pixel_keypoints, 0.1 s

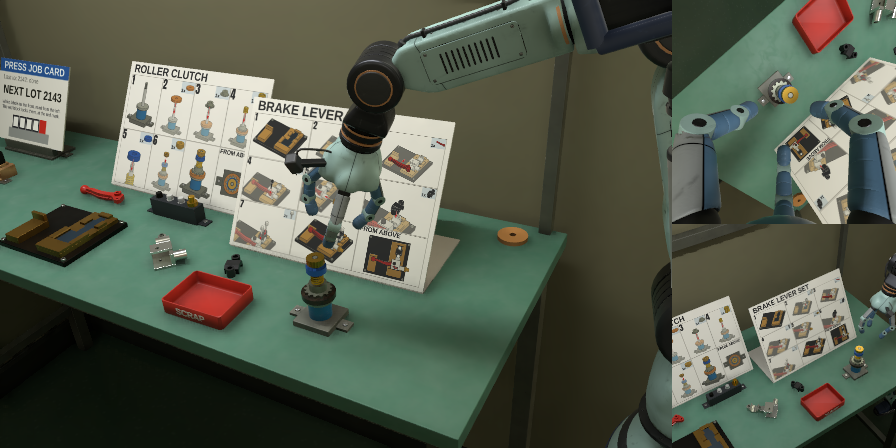R -3 -3 1020, -24 74 63, 16 -61 78, 66, tips 0 -41 147, 35 20 147, -36 20 147. Base. Camera 714, -7 -86 -50

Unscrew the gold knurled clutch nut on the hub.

R505399510475518507507478505t500500500i500500500m500500500 B500500500
